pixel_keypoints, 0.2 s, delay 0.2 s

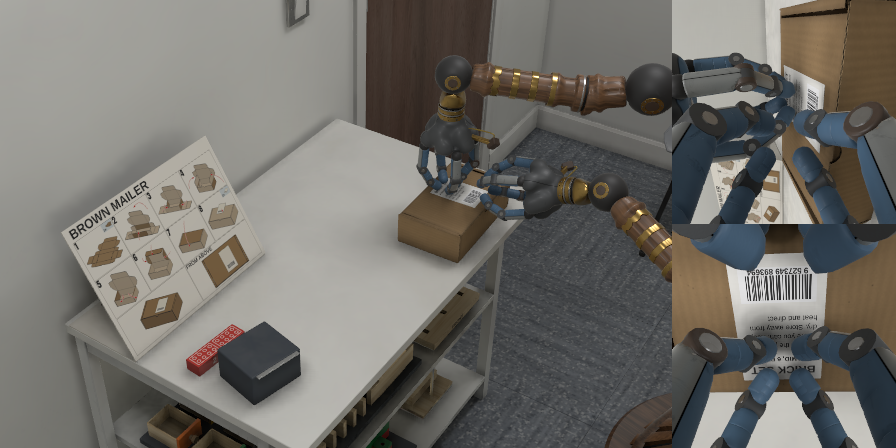R 257 -98 2367, 1 80 60, -98 13 -16, 23, tips 0 -22 179, 23 -1 179, 0 20 178, -20 0 178. L 348 -84 2302, -79 -6 62, 58 25 77, 31, tips 0 25 179, 24 0 178, 0 -25 179, -25 0 179. Base. Camera 1445, -1 -80 -60

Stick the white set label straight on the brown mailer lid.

R612377503621439503599444502t500491504i501502502m499503501r497500501 L720457489676459489667451491t500500500i500500500m500499500r500500500 B500500500
